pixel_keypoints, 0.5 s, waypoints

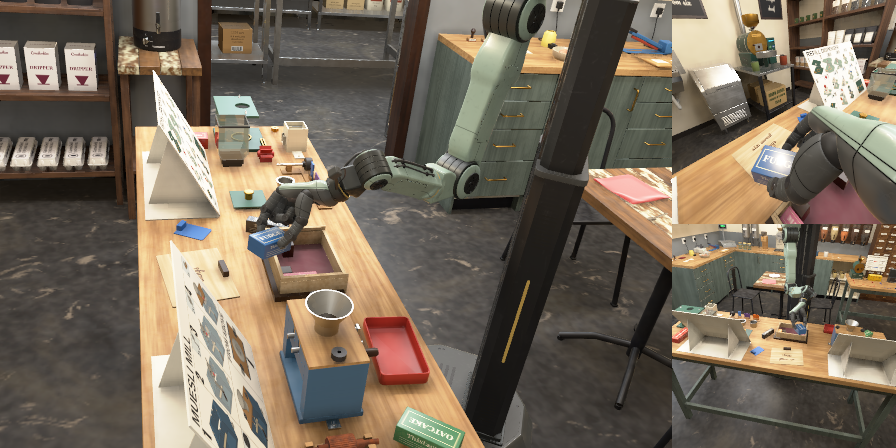R -139 22 1415, -52 85 -5, -73 -41 55, 31, tips 19 22 148, 19 89 150, 8 54 76, -13 51 68. Base. Camera 883, 11 -86 -50

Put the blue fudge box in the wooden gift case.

R511429552480491574476479573t501516497i502483497m500499501r500499500
